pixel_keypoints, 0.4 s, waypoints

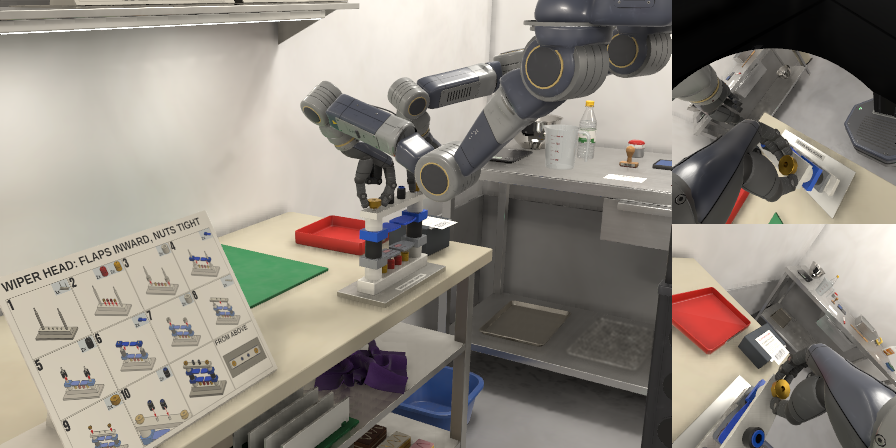R 179 -91 1813, 0 96 28, 39 -26 89, 24, tips 15 25 125, 24 64 126, 7 65 126, -10 40 66, -22 39 59. L 80 -49 1669, 0 96 28, -87 14 -47, 25, tips 15 -24 125, 24 -65 125, 7 -64 125, -10 -40 66, -22 -39 60. Base. Camera 1509, 0 -96 -28

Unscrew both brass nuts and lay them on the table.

R579359500578440503578437496t501513497i499495498m499495498r500500495l501501497 L538377500533464500542460499t501487497i499505499m499503498r500500498l501500498 B500500500
